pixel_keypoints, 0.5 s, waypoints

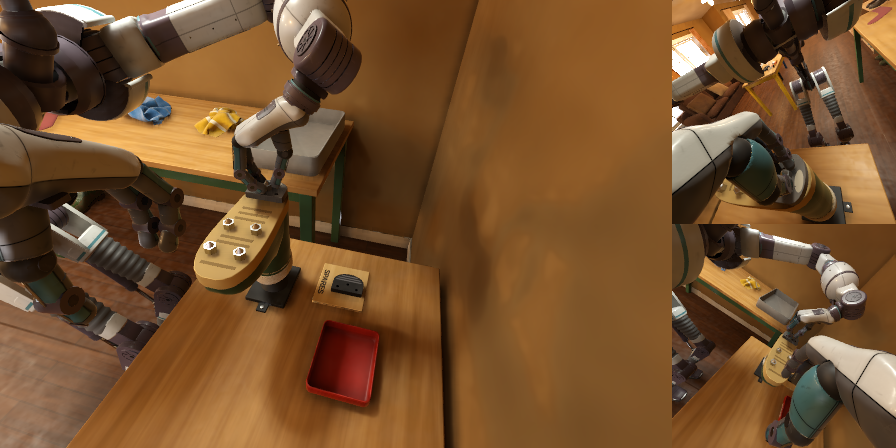R -213 42 305, -5 77 63, 23 -61 76, 76, tips 21 10 154, 30 106 155, 6 106 154. L -138 -87 617, -3 76 65, 96 -15 23, 6, tips 20 -43 153, 34 -68 154, 8 -71 154. Camera 632, 5 -77 -64

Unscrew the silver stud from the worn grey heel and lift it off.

R223398502241624494320514506t500500500i500500500m500500500 L423348504433431509428439494t504482494i497508497m500508497
